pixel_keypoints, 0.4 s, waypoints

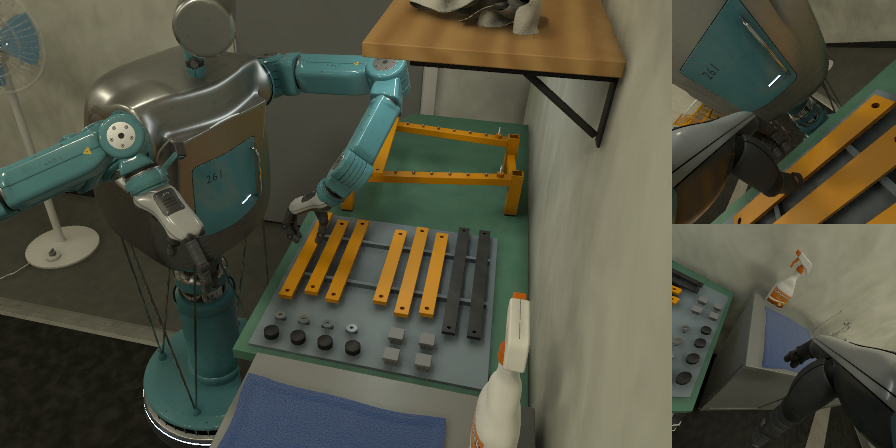R -233 67 945, 1 82 57, 69 41 -60, 96, tips 15 -12 123, 21 106 124, 4 106 125. L -65 30 1345, 0 82 57, 97 14 -22, 33, tips 15 -23 125, 24 -71 126, 6 -71 125. Base. Camera 852, -1 -82 -57

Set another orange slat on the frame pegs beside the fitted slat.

R343467500i500500500 L470470514481536514462532512t500500500i500500500m500500500 B500500500
